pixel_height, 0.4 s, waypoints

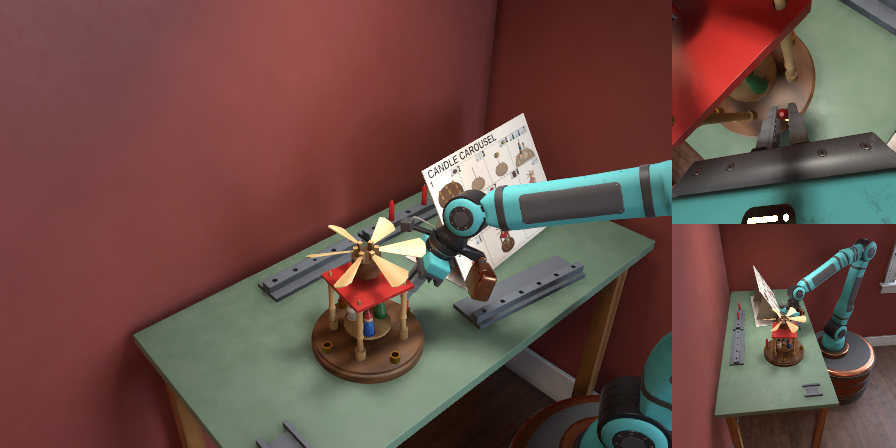R 117 864 1026, -52 85 0, 1 0 100, 13. Camera 961, -2 56 83, 100 4 0

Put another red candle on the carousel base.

R405293086500500500497
